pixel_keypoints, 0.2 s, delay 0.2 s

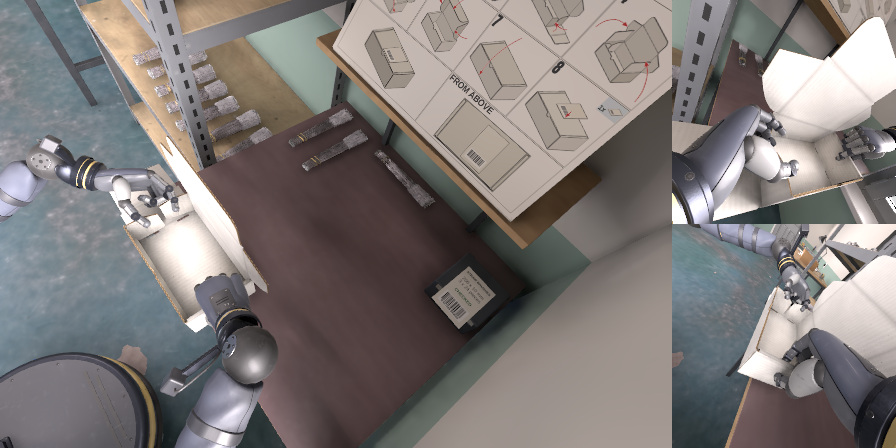R -224 153 674, -23 32 92, -49 -85 17, 2, tips 15 36 123, 15 62 124, 7 44 66, -10 42 59, -22 40 54. L -355 -21 727, 58 81 -2, -73 52 -44, 29, tips 15 -16 124, 15 -77 125, 6 -43 75, -10 -41 66, -21 -39 60. Base. Camera 1528, 13 -46 -88

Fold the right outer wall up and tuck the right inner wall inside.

R365585535383628514380617518t504527487i506474488m500500498r500501499l500501499 L292415511313496508338476513t496501500i498497500m500500500r500500500l500500500 B500500500
